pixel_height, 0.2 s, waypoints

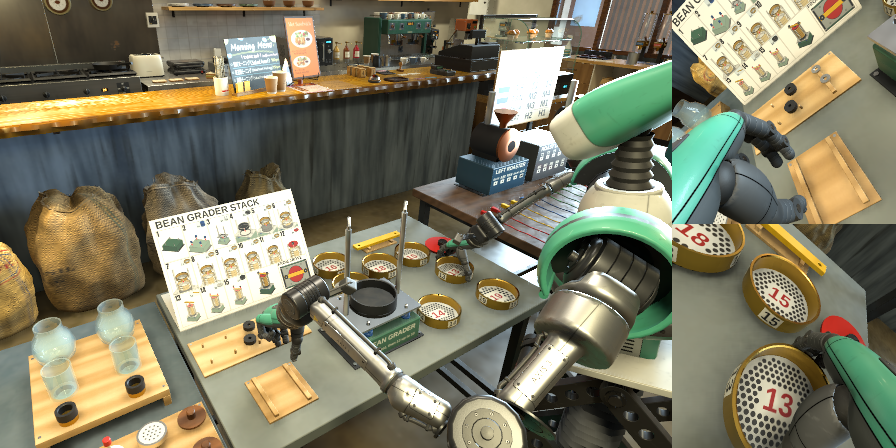R 388 767 1192, 3 100 -4, -49 5 87, 96, tips 15 -16 120, 22 115 118, 4 115 119, -13 113 119, -28 109 99. L -90 636 690, 0 100 -1, 55 0 -83, 37, tips 15 -21 125, 24 -73 126, 6 -73 125, -10 -40 66, -21 -39 59. Base. Camera 790, 1 45 89, 100 -1 0

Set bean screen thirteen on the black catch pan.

R452262050500501500500t500518504i499487505m500494501r500500500l500500500 L287346154500500500499t500500500i500500500m500500501r500500500l500500499 B500500500
